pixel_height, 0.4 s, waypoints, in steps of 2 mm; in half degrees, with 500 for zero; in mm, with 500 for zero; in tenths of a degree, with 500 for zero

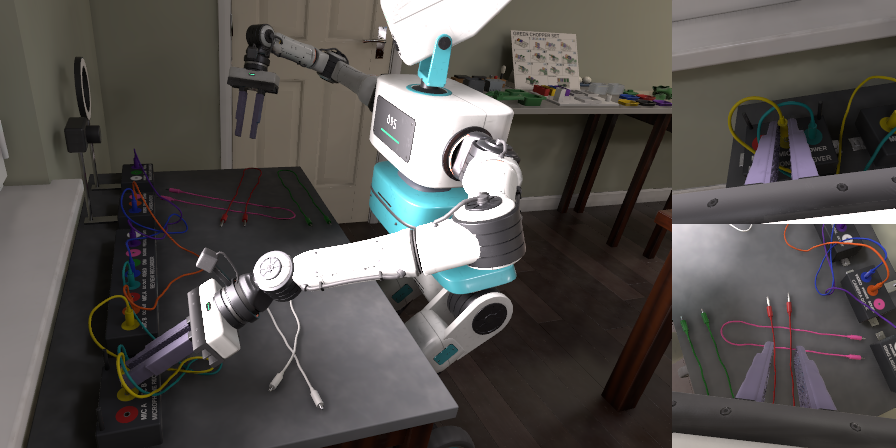R -203 449 1307, -8 91 -41, -98 -1 19, 30. L -247 566 541, -79 56 -25, -31 0 95, 13. Base. Camera 1370, 4 47 88, 100 -9 0

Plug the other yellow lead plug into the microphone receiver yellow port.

R245132461 L135390383500500499487 B500500500
